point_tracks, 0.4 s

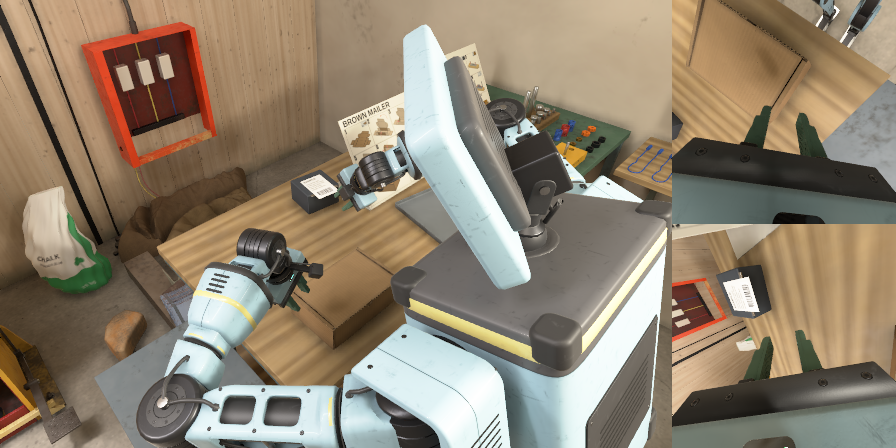R 18 -65 1267, -38 31 87, 50 86 -9, 32. L -81 162 1000, 27 56 78, -42 80 -43, 36. Base. Camera 1760, -1 -77 -64
0: (359.8, 183.2, 1.162)
1: (336.8, 191.5, 1.269)
2: (346.2, 207.7, 1.265)
10: (278.4, 270.2, 0.906)
11: (292.5, 307.5, 0.988)
12: (304.1, 285.4, 1.012)
base: (0.000, 0.000, 0.000)

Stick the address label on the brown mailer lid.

0: (352.3, 176.9, 1.253)
1: (329.9, 176.9, 1.358)
2: (336.6, 193.1, 1.362)
10: (275.1, 269.4, 0.905)
11: (286.0, 305.4, 0.991)
12: (303.4, 286.4, 1.007)
